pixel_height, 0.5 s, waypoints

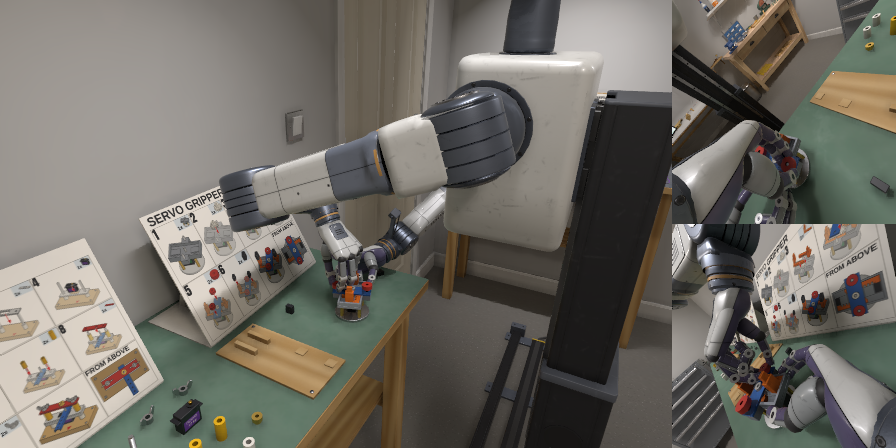R 37 544 906, -15 26 -95, -99 1 16, 47, tips 16 15 124, 24 77 125, 6 77 125, -10 43 56, -22 42 51. L -2 520 869, 0 100 0, -60 0 80, 13, tips 20 -32 124, 23 -62 125, 5 -59 124, -10 -41 58, -21 -40 52. Base. Camera 596, 0 39 92, 100 1 0

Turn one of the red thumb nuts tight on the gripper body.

R353282052500500500485t501514498i499494499m500493498r500499500l500500500 L337282076500510500487t495474489i498514495m500511495r499499499l500499499 B500500500
